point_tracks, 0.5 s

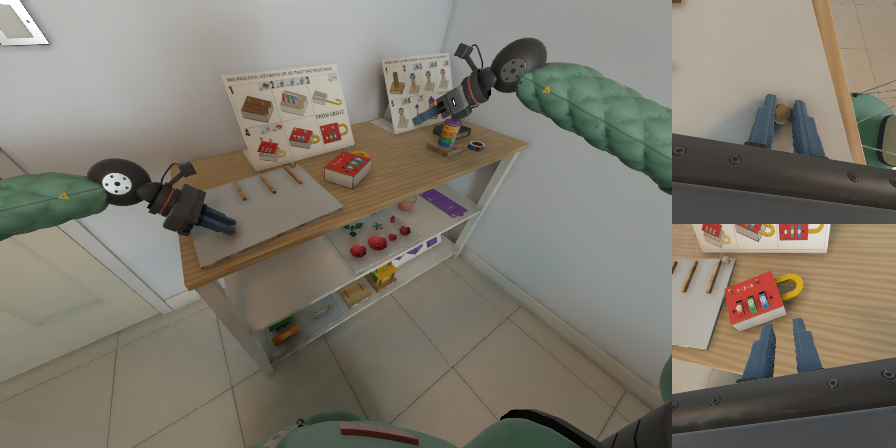R 226 -282 601, -61 12 78, 62 -54 57, 20. L -261 5 548, 69 40 61, 24 66 -71, 19. Base. Camera 410, 0 -73 -69
0: (467.0, 91.9, 0.507)
1: (415.9, 119.9, 0.590)
2: (422.1, 115.8, 0.612)
10: (173.1, 202.9, 0.475)
11: (227.5, 230.6, 0.534)
12: (229.0, 220.0, 0.562)
base: (0.000, 0.000, 0.000)

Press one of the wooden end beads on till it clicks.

0: (467.0, 91.9, 0.507)
1: (415.9, 119.8, 0.590)
2: (422.1, 115.8, 0.612)
10: (166.9, 192.0, 0.457)
11: (224.4, 219.4, 0.523)
12: (225.3, 213.9, 0.537)
base: (0.000, 0.000, 0.001)
